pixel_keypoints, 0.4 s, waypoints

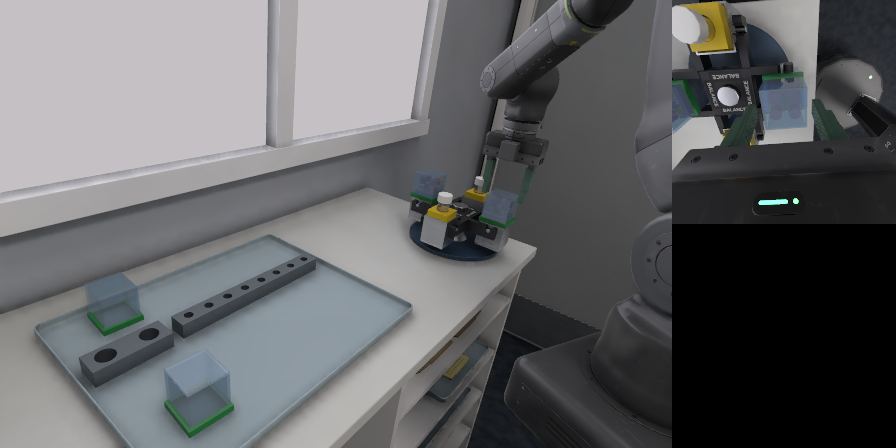R 357 -68 915, -8 91 42, 76 32 -56, 66. Base. Camera 1264, 8 -90 -42

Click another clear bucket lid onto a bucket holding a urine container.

R671351446 B500500500
